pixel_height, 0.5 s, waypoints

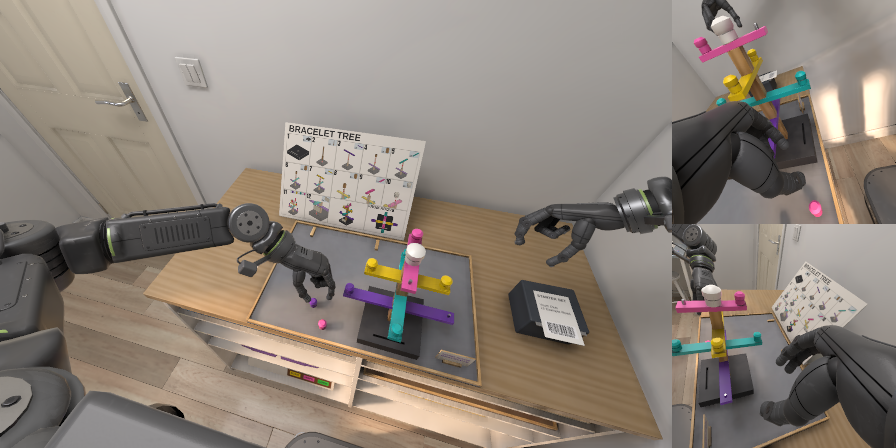R 344 376 285, -41 87 -28, -57 0 82, 41, tips 12 12 104, 20 66 105, 6 66 105, -8 34 55, -18 33 50. L -36 504 265, 14 93 -34, -99 13 -5, 18, tips 13 -18 104, 13 -61 105, 5 -37 62, -8 -34 55, -18 -33 50. Base. Camera 675, 0 74 67, 100 0 0

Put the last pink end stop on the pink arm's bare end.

R536248298500500500499t500499500m500501500l500500500 L322312064511511515499t500500500i500500500m500500500r500500500l500500500 B500500500
